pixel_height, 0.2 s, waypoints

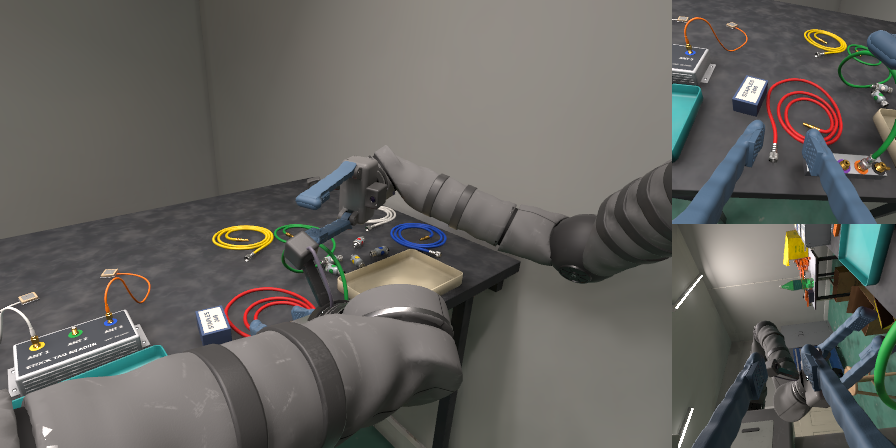R -30 204 495, -48 1 -88, -3 100 3, 38. L -66 327 431, -46 49 74, 84 -1 54, 42. Camera 396, 1 39 92, 100 -1 0

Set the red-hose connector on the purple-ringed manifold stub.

R310218192498501500500 L277336051496493499500
